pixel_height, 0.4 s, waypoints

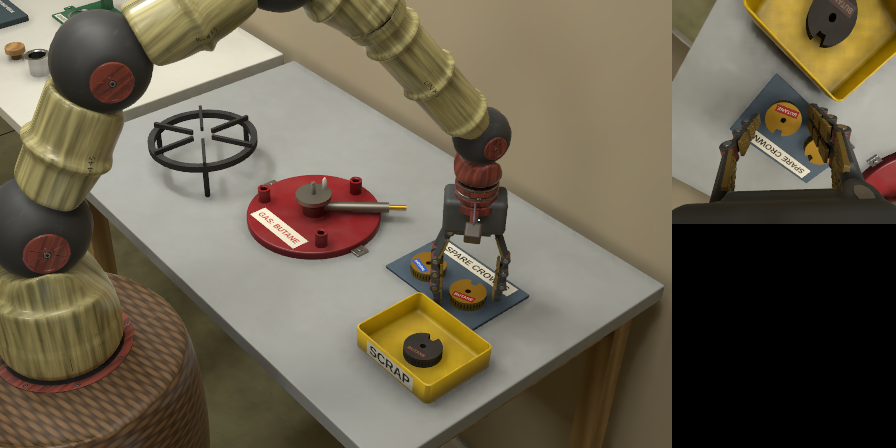R 204 1012 1194, 1 100 0, -99 1 11, 78. Camera 1043, 0 60 80, 100 0 0

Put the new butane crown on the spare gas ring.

R467286031500500500469
